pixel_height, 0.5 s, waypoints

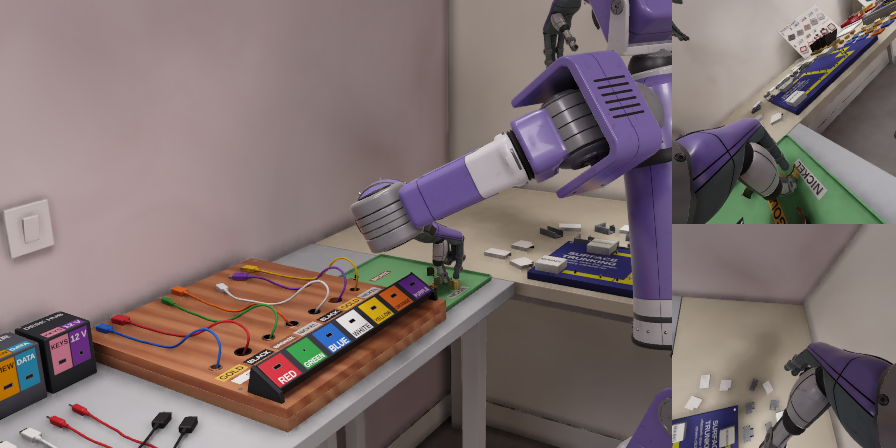R 519 208 1940, 10 88 -47, -22 47 85, 96, tips 15 -12 123, 21 106 124, 4 106 125, -13 107 122. L 211 610 1595, 11 99 8, -78 14 -61, 5, tips 16 -33 125, 16 -61 126, 6 -43 74, -10 -40 66. Base. Camera 645, -1 29 96, 100 5 0

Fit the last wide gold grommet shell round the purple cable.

R561056437499500500500t500500500 L450278026500500500501t500501500i500499500m500500499r500500499 B500500500
